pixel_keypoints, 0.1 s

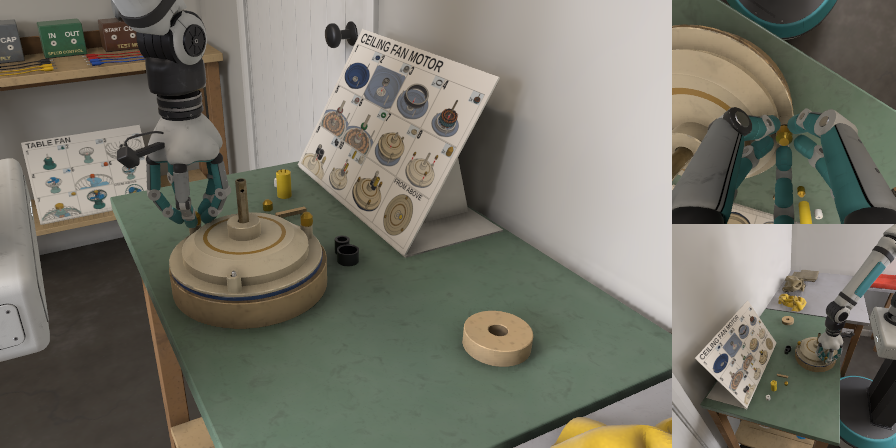R -210 -18 953, 1 89 46, -2 -46 89, 23, tips 0 -20 146, 19 -6 146, 11 15 146, -11 16 146, -19 -6 147. Base. Camera 511, -1 -89 -46

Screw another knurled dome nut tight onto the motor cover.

R348366501361488505354474497t500500500i500500500m500500500r500500500l500500500
